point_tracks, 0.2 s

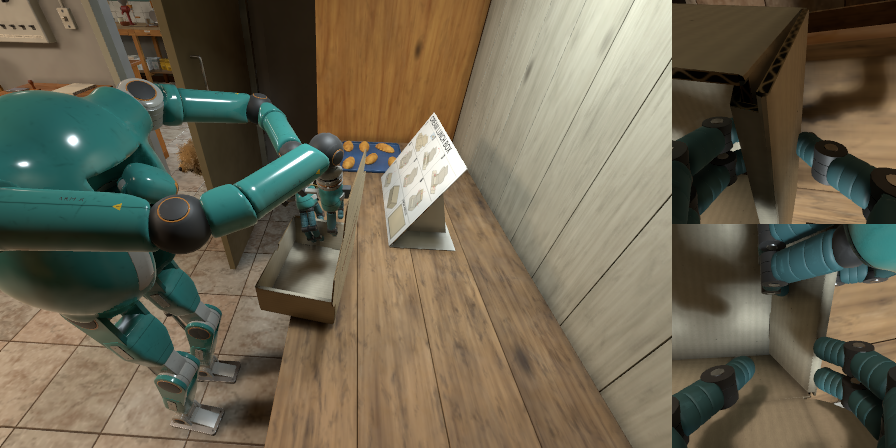R -2 -3 789, 8 62 78, 9 -79 61, 39, tips 0 -28 145, 12 28 147, -12 28 146. L -48 28 871, 28 89 36, 27 -43 86, 19, tips 0 15 144, 12 -23 146, -12 -20 146. Base. Camera 599, 2 -78 -62
0: (330.1, 189.9, 0.695)
1: (333.3, 230.9, 0.771)
2: (335.3, 213.2, 0.807)
3: (0.000, -0.028, 0.145)
4: (0.012, 0.028, 0.147)
5: (-0.012, 0.028, 0.146)
10: (305.6, 194.4, 0.827)
11: (320.6, 229.5, 0.888)
12: (316.3, 235.8, 0.854)
13: (0.000, 0.015, 0.144)
14: (0.012, -0.023, 0.146)
15: (-0.012, -0.020, 0.146)
base: (0.000, 0.000, 0.000)

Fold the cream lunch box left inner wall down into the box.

0: (330.1, 190.0, 0.695)
1: (333.3, 231.0, 0.771)
2: (335.3, 213.2, 0.808)
3: (0.000, -0.029, 0.145)
5: (-0.012, 0.027, 0.146)
10: (305.6, 194.4, 0.827)
11: (319.8, 230.7, 0.881)
12: (317.1, 234.6, 0.860)
13: (0.000, -0.003, 0.137)
14: (0.012, -0.005, 0.140)
15: (-0.012, -0.005, 0.141)
